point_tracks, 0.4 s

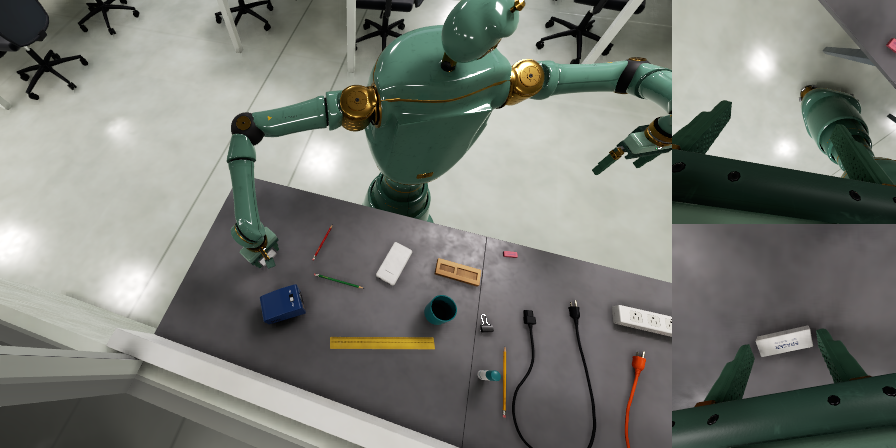R -233 108 1024, 4 42 91, -66 69 -29, 70. L 787 -160 843, 5 43 90, -99 17 -3, 110. Base. Camera 985, -5 -43 -90
0: (256.3, 241.9, 0.915)
1: (275.6, 245.4, 1.037)
2: (256.3, 264.7, 1.010)
10: (657.3, 135.6, 0.735)
11: (595.5, 169.1, 0.842)
12: (640.2, 161.5, 0.845)
base: (0.000, 0.000, 0.000)

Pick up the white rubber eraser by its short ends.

0: (256.8, 242.6, 0.920)
1: (275.9, 246.2, 1.042)
2: (256.8, 265.6, 1.014)
10: (657.3, 135.5, 0.735)
11: (595.5, 169.0, 0.842)
12: (640.2, 161.5, 0.845)
